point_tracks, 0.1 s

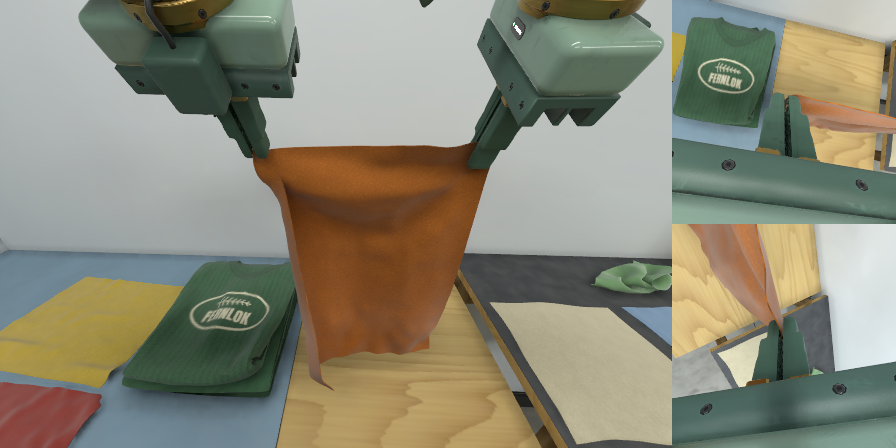R 147 -72 252, 4 52 85, 4 -86 52, 2. L -82 -81 248, 2 39 92, 100 5 -4, 2. Base. Head 3 29. Camera 1317, 0 -88 -48
0: (571.8, -0.3, 0.149)
1: (482.9, 159.6, 0.246)
2: (477.3, 144.4, 0.257)
10: (183.7, -6.0, 0.138)
11: (264.3, 142.6, 0.248)
12: (242.4, 141.8, 0.249)
base: (0.000, 0.000, 0.000)
head: (0.051, 0.501)

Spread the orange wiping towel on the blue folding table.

0: (571.6, -0.1, 0.149)
1: (482.5, 159.1, 0.246)
2: (477.4, 145.2, 0.257)
10: (182.6, -7.7, 0.140)
11: (259.5, 142.8, 0.249)
12: (240.6, 139.6, 0.251)
